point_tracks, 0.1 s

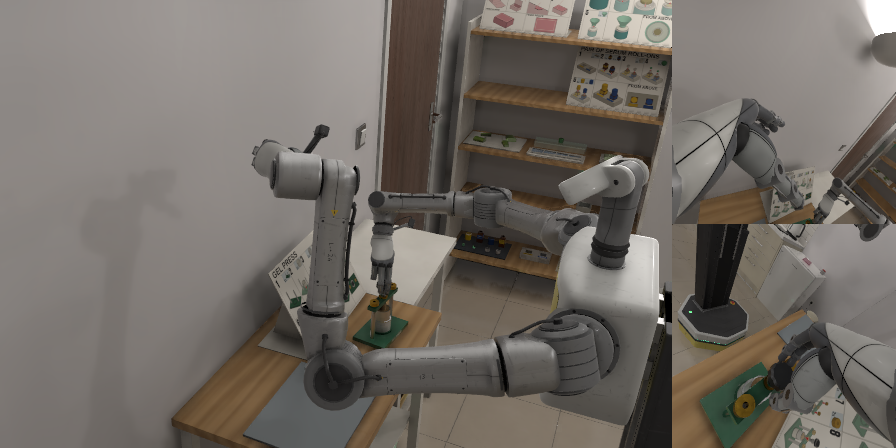R 146 181 2071, -4 89 44, -10 44 -89, 53, tips 13 16 134, 26 86 136, 7 85 135, -11 43 71. L -76 -122 1343, 38 6 92, 85 38 -37, 104, tips 9 10 133, 25 -112 135, 7 -113 135, -11 -113 131. Base. Camera 1252, 3 -90 -44
0: (386.0, 247.9, 2.018)
1: (383.6, 276.6, 2.104)
2: (382.7, 289.0, 2.039)
3: (0.013, 0.016, 0.134)
4: (0.026, 0.086, 0.136)
5: (0.007, 0.085, 0.135)
6: (-0.011, 0.043, 0.071)
10: (267.8, 151.2, 1.232)
11: (322.8, 171.8, 1.320)
12: (270.8, 150.0, 1.366)
13: (0.009, 0.010, 0.133)
14: (0.025, -0.112, 0.135)
15: (0.007, -0.113, 0.135)
16: (-0.011, -0.113, 0.131)
base: (0.000, 0.000, 0.000)

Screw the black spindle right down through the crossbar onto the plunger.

0: (384.8, 247.7, 2.016)
1: (379.8, 276.6, 2.101)
2: (386.0, 288.9, 2.037)
10: (267.8, 151.4, 1.231)
11: (322.9, 171.8, 1.319)
12: (270.8, 150.0, 1.365)
